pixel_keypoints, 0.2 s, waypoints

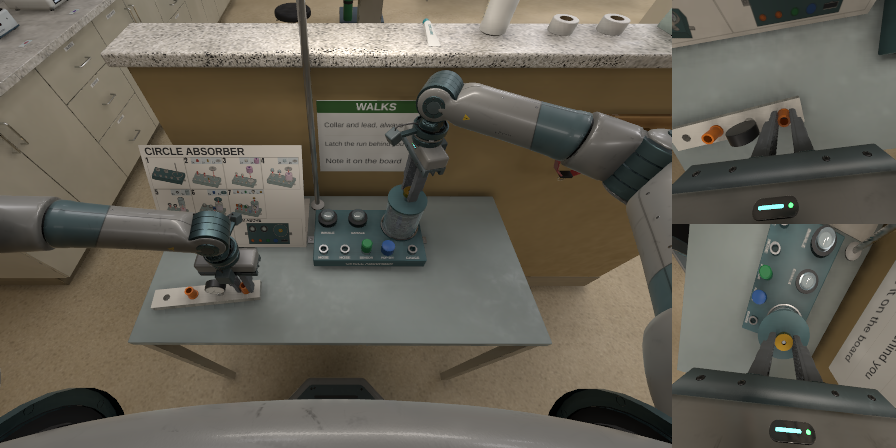R 190 -84 731, 0 57 82, -22 -80 56, 31. L -241 166 751, 0 57 82, 100 0 0, 21. Base. Head 0 55. Camera 749, 0 -57 -82

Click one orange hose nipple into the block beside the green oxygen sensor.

R584396500575459503570441497 L395560494414591495402591495 B500500500
